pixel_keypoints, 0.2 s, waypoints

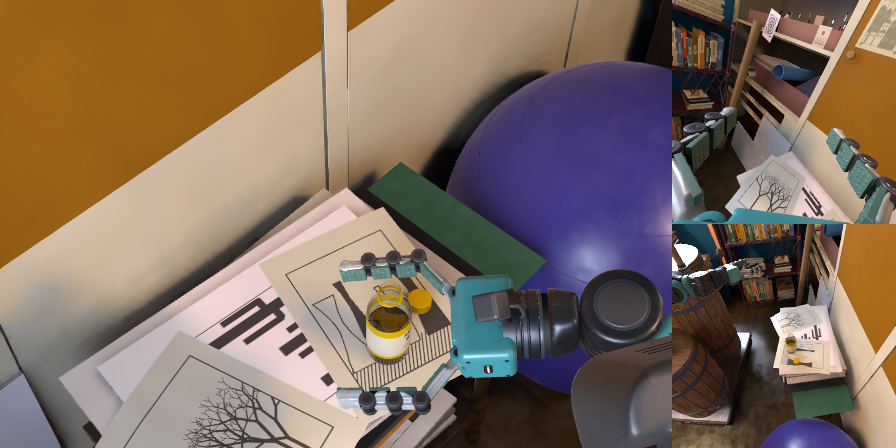R 4 102 1047, -99 6 15, 2 -87 50, 116. Camera 1937, -2 -60 -80

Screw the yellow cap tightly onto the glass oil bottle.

R631652500
